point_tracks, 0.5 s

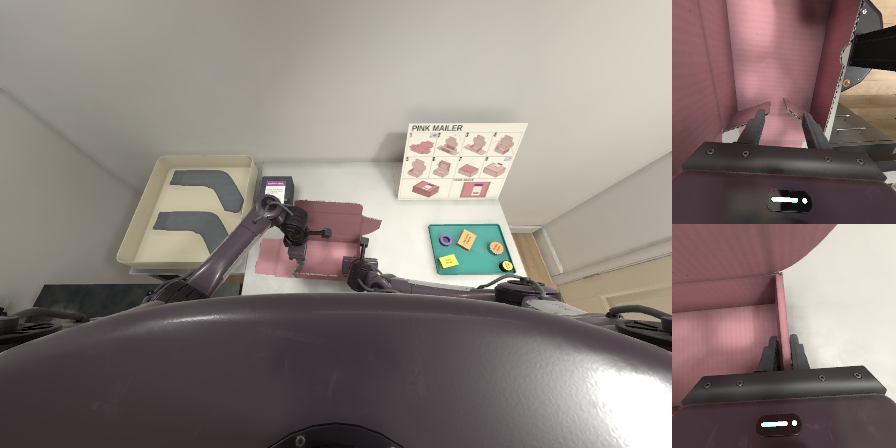R 83 126 866, 8 -9 99, 100 6 -7, 17. L -114 103 820, -1 52 85, -8 85 -52, 53. Base. Head 0 63. Camera 856, 0 -45 -89
0: (358.9, 266.9, 0.747)
1: (353.1, 257.7, 0.867)
2: (363.2, 258.4, 0.865)
10: (297.1, 236.3, 0.718)
11: (300.0, 263.0, 0.801)
12: (303.1, 243.5, 0.839)
base: (0.000, 0.000, 0.000)
head: (-0.001, 1.099)

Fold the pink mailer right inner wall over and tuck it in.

0: (359.5, 268.8, 0.756)
1: (355.1, 259.5, 0.877)
2: (363.0, 260.0, 0.874)
10: (297.4, 237.0, 0.721)
11: (300.2, 263.7, 0.804)
12: (303.4, 244.2, 0.842)
head: (0.001, 1.098)
